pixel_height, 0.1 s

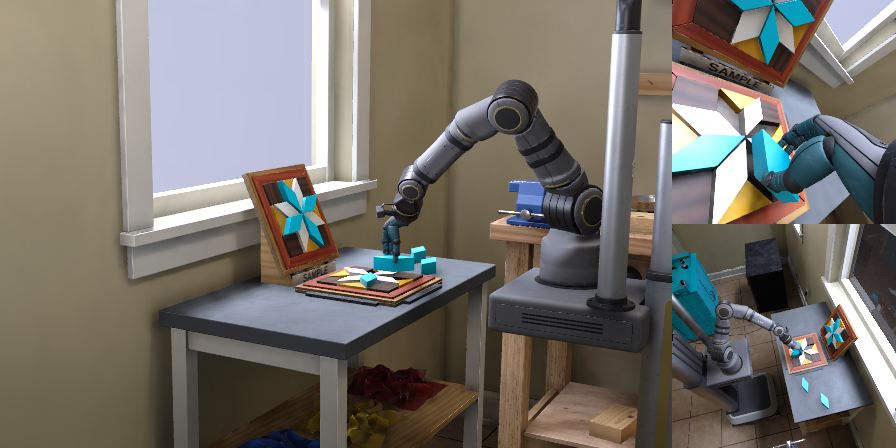R 136 446 2121, 0 100 0, -26 0 96, 35, tips 14 14 105, 18 62 106, 4 62 105. Base. Camera 527, 0 17 99, 100 -1 0

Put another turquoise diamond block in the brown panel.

R392256077500498504485t500505500i500498500m500498500 B500500500
